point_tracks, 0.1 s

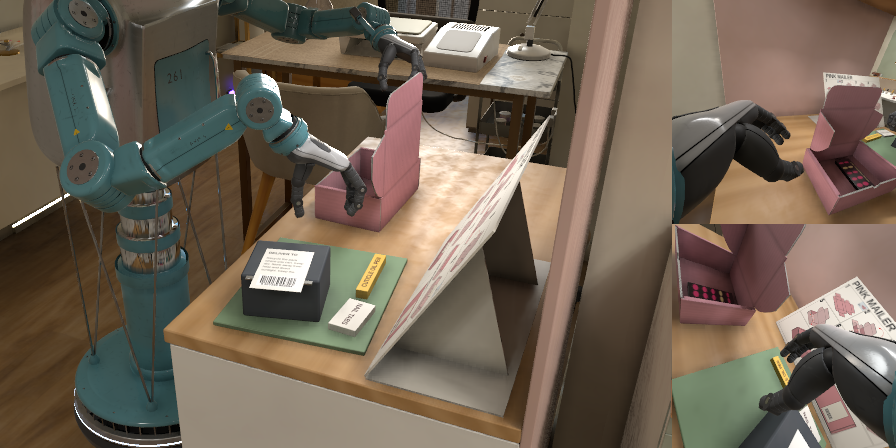R -18 -27 1220, -1 88 47, 97 -10 20, 69, tips 15 5 124, 21 88 125, 4 89 126. L 132 -303 1605, -21 91 -36, -92 -6 39, 41, tips 15 -19 125, 21 -75 126, 5 -74 125. Base. Camera 1486, 1 -88 -47
0: (324.3, 138.6, 1.163)
1: (297.7, 209.0, 1.211)
2: (350.1, 204.0, 1.229)
3: (0.015, 0.005, 0.124)
4: (0.021, 0.088, 0.125)
5: (0.004, 0.089, 0.126)
10: (405.6, 38.7, 1.649)
11: (382.7, 84.1, 1.617)
12: (409.3, 83.6, 1.594)
13: (0.015, -0.019, 0.125)
14: (0.021, -0.075, 0.126)
15: (0.005, -0.074, 0.125)
base: (0.000, 0.000, 0.000)

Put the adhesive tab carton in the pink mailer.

0: (340.3, 151.8, 1.116)
1: (311.1, 221.3, 1.172)
2: (366.7, 222.7, 1.171)
10: (405.7, 38.7, 1.649)
11: (382.8, 84.1, 1.617)
12: (409.4, 83.6, 1.594)
15: (0.005, -0.075, 0.125)
